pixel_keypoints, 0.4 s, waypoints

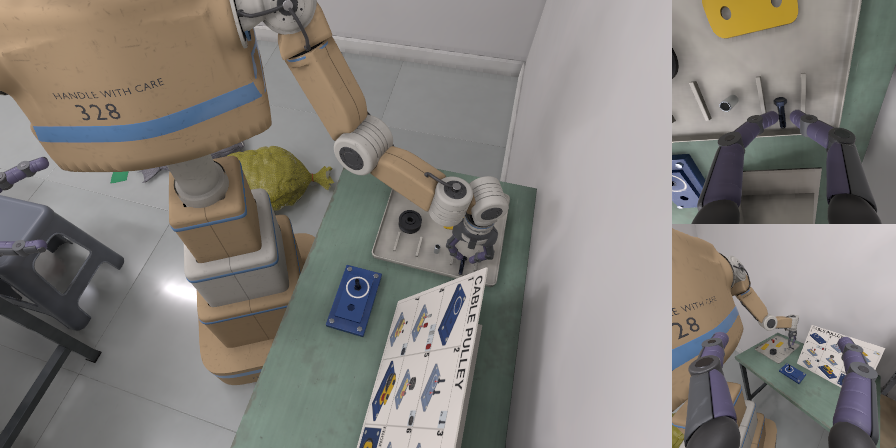R -410 -28 614, 95 -28 17, 32 79 -53, 126, tips 0 -74 146, 0 74 147. L 305 77 1051, 8 53 85, 94 25 -25, 13, tips 0 15 146, 0 -14 147. Base. Camera 993, -8 -53 -84

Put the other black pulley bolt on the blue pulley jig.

R122504500 L636516517634557515617552516t500500500i500500500 B500500500
